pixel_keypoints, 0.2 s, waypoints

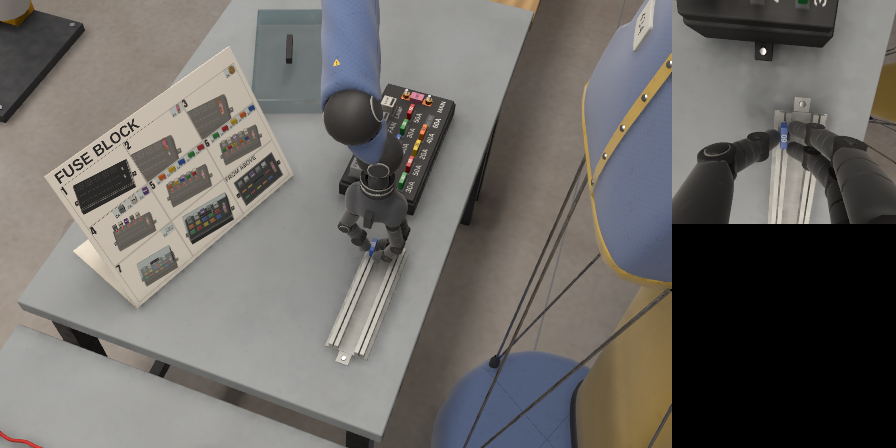R 70 40 1457, 0 58 81, 94 28 -20, 8, tips 0 -16 176, 15 14 178, -15 14 178. Base. Camera 1251, 0 -58 -81

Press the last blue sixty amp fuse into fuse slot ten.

R539474500528526500544535500t500498500i500503500m500503500 B500500500
